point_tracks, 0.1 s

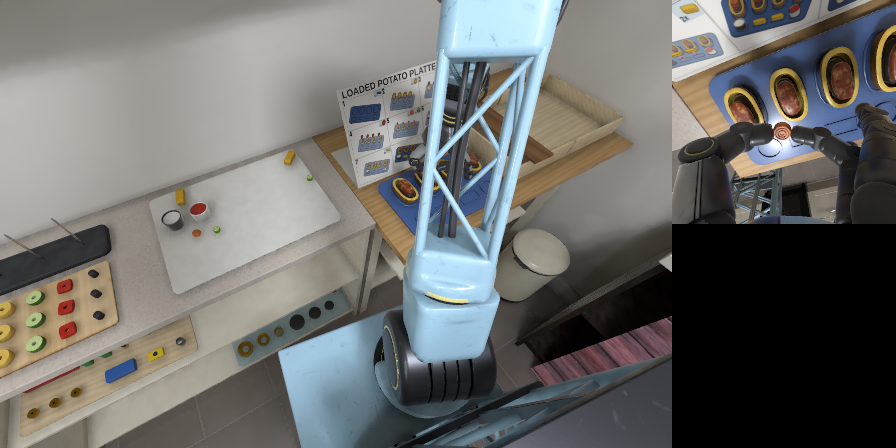R 285 -159 916, 0 57 82, 99 -8 6, 19, tips 0 -25 157, 30 100 174, 0 18 160, -30 99 174. Camera 761, 0 -57 -82
0: (443.1, 137.0, 0.817)
1: (424.9, 169.8, 0.914)
2: (437.9, 168.9, 0.917)
3: (0.000, -0.025, 0.157)
4: (0.030, 0.100, 0.174)
5: (0.000, 0.018, 0.160)
6: (-0.030, 0.099, 0.174)

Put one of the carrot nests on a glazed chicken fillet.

0: (449.8, 132.1, 0.826)
1: (433.4, 164.5, 0.925)
2: (441.7, 164.8, 0.924)
3: (0.000, -0.021, 0.156)
5: (0.000, 0.013, 0.157)
6: (-0.030, 0.100, 0.174)
